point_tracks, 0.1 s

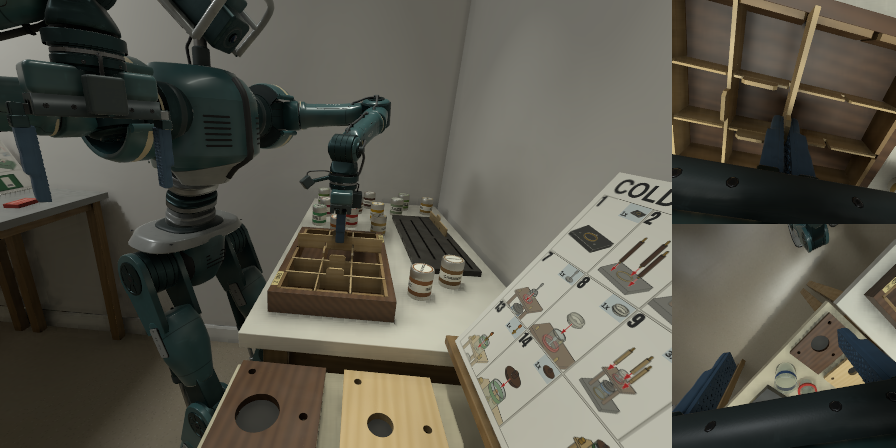R -264 -48 366, -6 95 32, 65 -21 73, 110. L 10 31 755, -5 95 31, 7 -31 95, 3. Base. Camera 347, 5 -95 -32
0: (90.4, 69.0, 0.327)
1: (34.8, 189.1, 0.318)
2: (167.8, 176.7, 0.413)
10: (341.9, 187.0, 0.717)
11: (339.4, 234.3, 0.766)
12: (338.8, 237.6, 0.744)
base: (0.000, 0.000, 0.000)

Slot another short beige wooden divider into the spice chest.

0: (90.3, 68.9, 0.327)
1: (34.7, 189.0, 0.318)
2: (167.7, 176.6, 0.413)
10: (341.6, 191.7, 0.721)
11: (339.1, 238.7, 0.768)
12: (338.6, 241.7, 0.749)
